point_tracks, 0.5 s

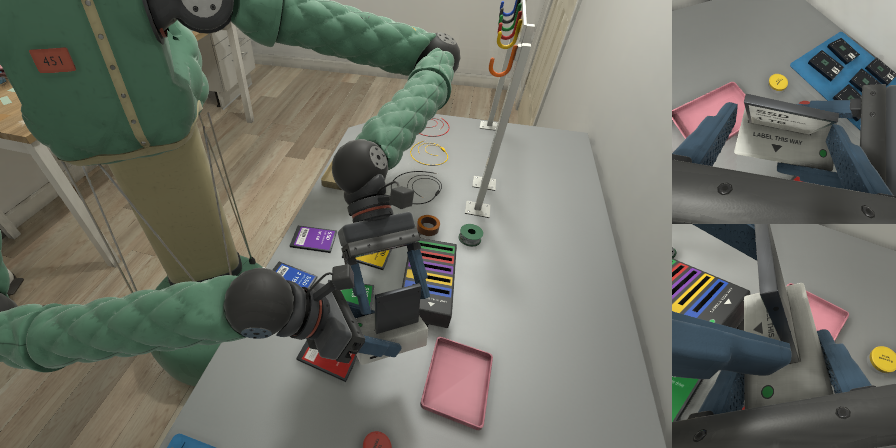R 71 168 594, 82 32 48, 30 47 -83, 60. L 87 111 572, 24 96 -16, -95 20 -23, 84. Camera 669, -3 -72 -70
0: (315.9, 315.6, 0.536)
1: (371.1, 314.3, 0.627)
2: (391.9, 350.7, 0.561)
10: (372.9, 220.2, 0.591)
11: (360.7, 305.8, 0.559)
12: (424.6, 288.9, 0.584)

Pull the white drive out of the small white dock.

0: (315.2, 315.2, 0.536)
1: (371.7, 315.9, 0.623)
2: (389.8, 347.8, 0.565)
10: (373.2, 222.4, 0.591)
11: (373.5, 304.7, 0.564)
12: (412.9, 294.4, 0.579)
